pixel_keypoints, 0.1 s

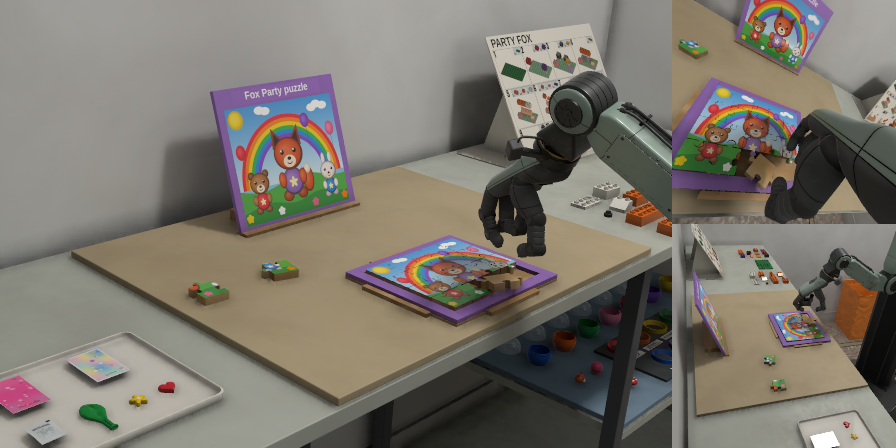R 258 42 1424, 0 98 22, -39 -20 90, 30, tips 22 22 129, 22 90 130, 8 52 89, -13 49 80. Base. Camera 585, 6 -94 -35

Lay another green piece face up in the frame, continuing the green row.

R680440496686567492669554497t500500500i500500500m500500500r500500500 B500500500
